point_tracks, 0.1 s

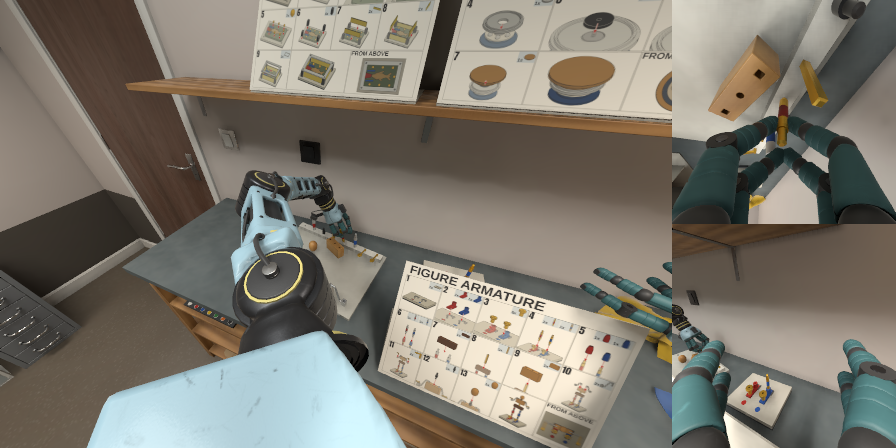R 514 96 388, -10 -55 83, 100 -6 8, 112, tips 19 -66 131, 19 66 131, -19 66 131, -19 -66 131. L 37 30 873, 46 69 55, 14 -67 73, 4, tips 18 9 131, 19 -11 131, -19 -5 130, -19 5 130. Base. Head 72 38. Camera 655, 0 -78 -62
0: (742.6, 349.0, 0.289)
1: (597.2, 281.4, 0.383)
2: (665.1, 275.6, 0.393)
3: (0.019, -0.066, 0.131)
4: (0.019, 0.066, 0.131)
5: (-0.019, 0.066, 0.131)
6: (-0.019, -0.066, 0.131)
10: (329.9, 208.2, 0.807)
11: (344.9, 228.6, 0.882)
12: (344.3, 232.9, 0.864)
13: (0.018, 0.009, 0.131)
14: (0.019, -0.011, 0.131)
15: (-0.019, -0.005, 0.130)
16: (-0.019, 0.005, 0.130)
base: (0.000, 0.000, 0.000)
head: (1.264, 0.668)

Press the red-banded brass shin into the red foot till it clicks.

0: (742.7, 349.1, 0.289)
1: (597.3, 281.5, 0.383)
2: (665.2, 275.6, 0.393)
10: (329.8, 205.6, 0.800)
11: (344.9, 226.7, 0.873)
12: (344.3, 230.2, 0.859)
13: (0.018, -0.013, 0.119)
14: (0.019, 0.023, 0.110)
15: (-0.019, 0.022, 0.111)
16: (-0.019, -0.023, 0.110)
